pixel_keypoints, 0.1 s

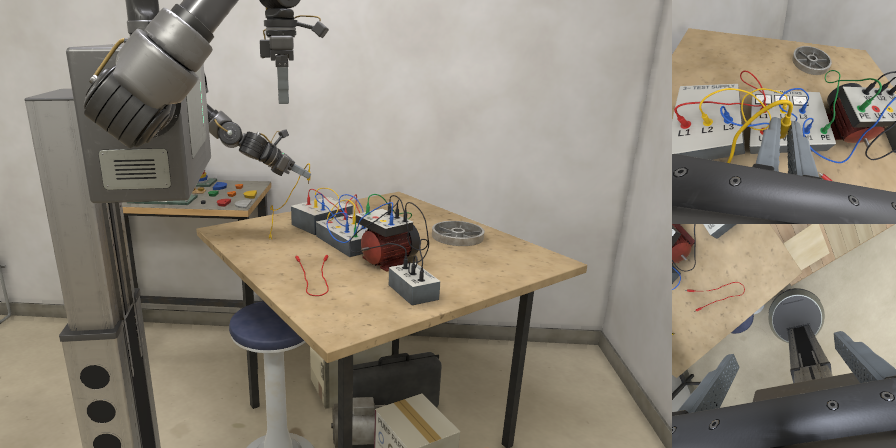R -114 -279 1158, 0 94 34, 10 33 -94, 110. L -102 -171 1828, 80 40 45, 32 34 -88, 10. Base. Camera 709, 0 -94 -34

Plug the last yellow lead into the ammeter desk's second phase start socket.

R446219500447302500448311501 L447411498478434504475431499 B500500500
